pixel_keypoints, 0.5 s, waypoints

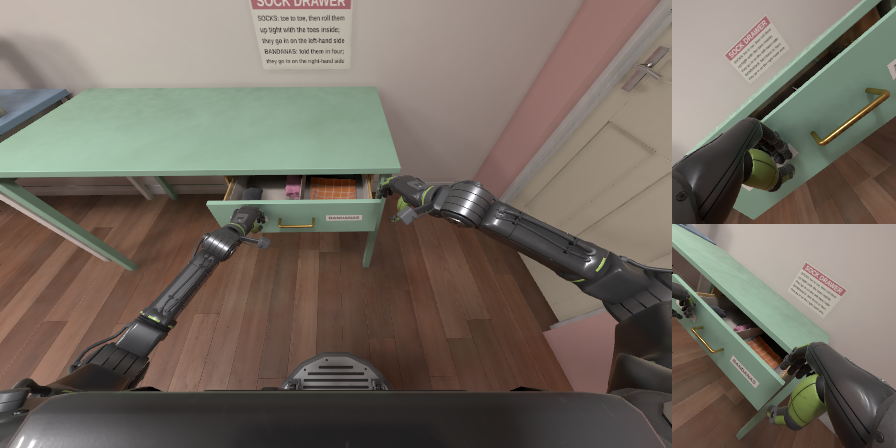R 138 -47 597, -21 38 90, -34 -89 30, 56, tips 15 11 124, 21 83 125, 3 82 125, -13 83 122, -27 86 109. L -261 0 776, 3 23 97, -8 97 -23, 6, tips 15 -36 124, 21 -57 125, 4 -58 125, -13 -58 121, -27 -60 109. Base. Head 0 52. Camera 696, 0 -62 -79

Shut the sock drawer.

R573435501557493499544452503t500500500i500500500m500500500r500500500 L413466543426490536428475538t500499500m499498501l500500500 B500500500
